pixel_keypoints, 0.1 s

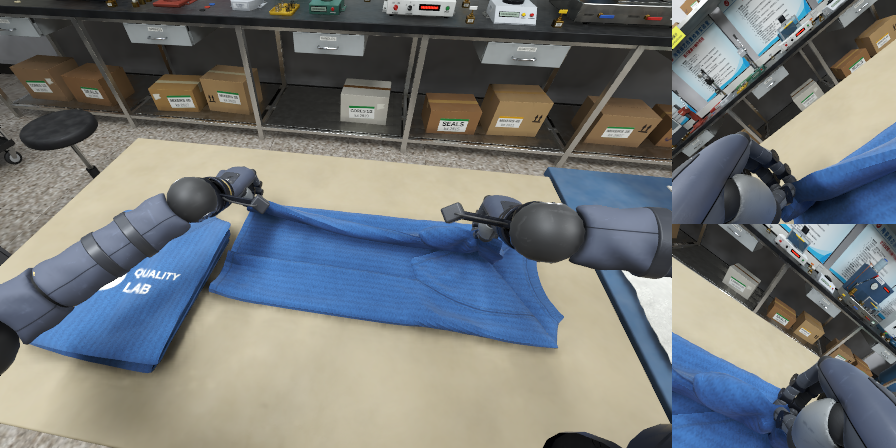R 276 24 570, 5 53 85, 30 -82 49, 0, tips 18 51 119, 21 61 126, 4 53 124, -13 51 121, -28 53 109. L -190 -54 690, 5 40 92, -15 91 -39, 0, tips 18 -50 120, 22 -61 127, 4 -54 125, -12 -51 122, -28 -53 110. Base. Head -7 49. Camera 552, 0 -66 -75

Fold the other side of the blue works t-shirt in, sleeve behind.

R666460503t503525484i499473488m501491495r500500500l500500500 L400420503417471500421456504t503474483i498527488m501509495r500499500l500500500 B500500500 E500500
